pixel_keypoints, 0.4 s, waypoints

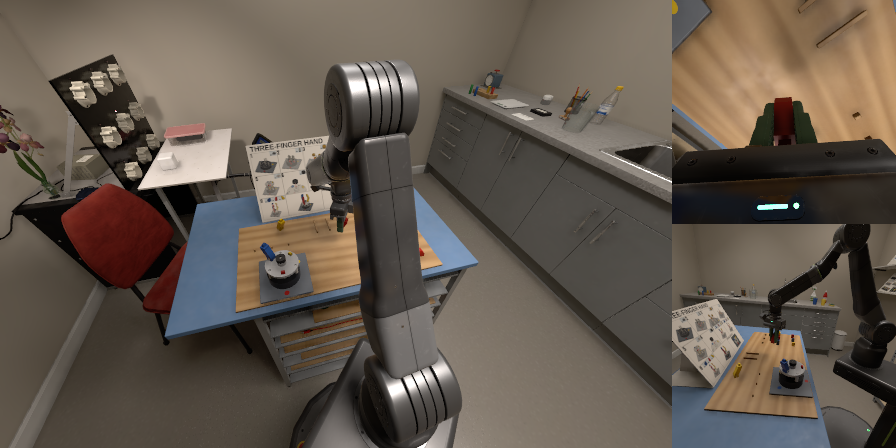R 19 7 840, 1 73 68, 26 -66 70, 20. Base. Head 31 43. Camera 675, 0 -73 -68

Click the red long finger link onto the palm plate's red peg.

R482475409482521428486516409 B500500500
